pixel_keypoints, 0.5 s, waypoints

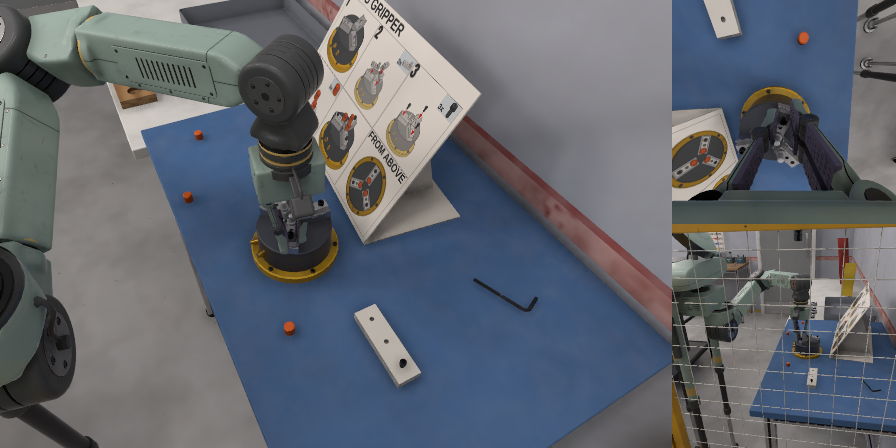R -65 13 648, -4 65 75, -95 20 -22, 15. Camera 601, 4 -66 -75

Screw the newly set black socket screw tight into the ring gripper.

R456413508460493518456520495
